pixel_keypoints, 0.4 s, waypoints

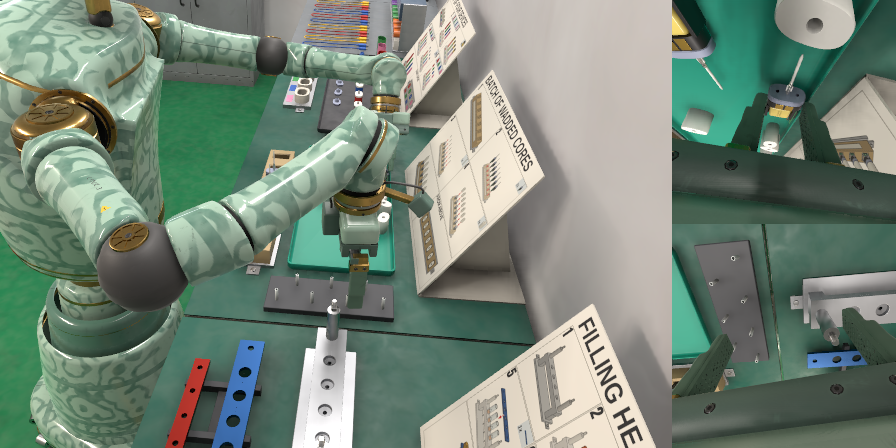R 22 68 793, -5 80 60, 8 60 -79, 110. L 104 -135 1254, -7 99 9, 100 7 -1, 34. Base. Camera 678, 5 -80 -60

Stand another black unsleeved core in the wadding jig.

R520467500509526500518616500 L546305472550386475530384481 B500500500
